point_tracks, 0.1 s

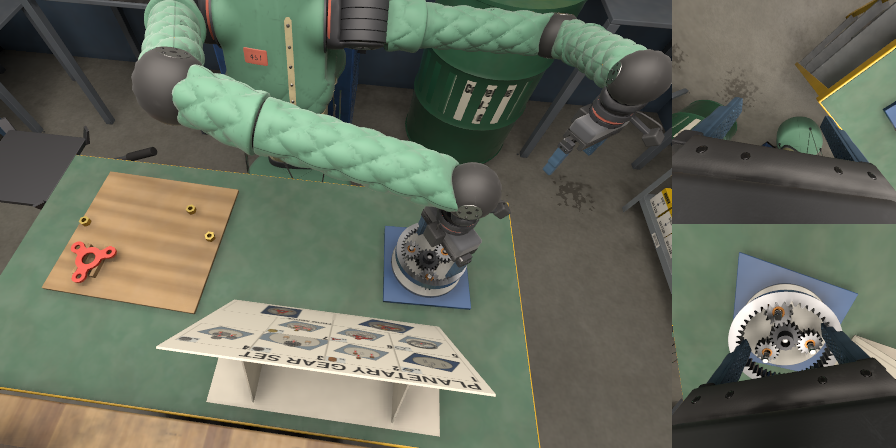R 206 55 754, -2 51 86, 42 78 -45, 99. L 512 -144 807, -2 50 87, -88 40 -25, 110. Camera 746, 2 -50 -86
0: (453.2, 219.5, 0.651)
1: (420.5, 227.0, 0.781)
2: (452.2, 274.6, 0.727)
10: (604.8, 116.0, 0.703)
11: (547.1, 168.1, 0.791)
12: (590.4, 146.9, 0.823)

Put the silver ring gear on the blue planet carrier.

0: (451.0, 223.2, 0.663)
1: (417.7, 228.0, 0.796)
2: (451.7, 279.4, 0.737)
10: (604.8, 116.3, 0.703)
11: (547.2, 168.3, 0.791)
12: (590.5, 147.1, 0.823)
